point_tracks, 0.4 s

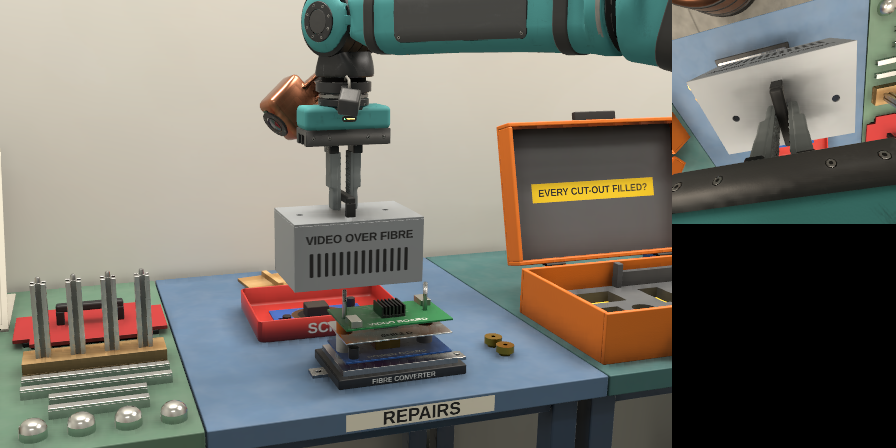R 9 -31 1089, 0 97 22, -95 7 -29, 11. Camera 454, 0 -97 -23
0: (342.5, 105.1, 1.062)
1: (353.7, 198.0, 1.093)
2: (330.5, 199.4, 1.084)

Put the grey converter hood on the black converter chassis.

0: (386.4, 151.8, 1.096)
1: (392.6, 240.8, 1.126)
2: (378.5, 241.9, 1.120)
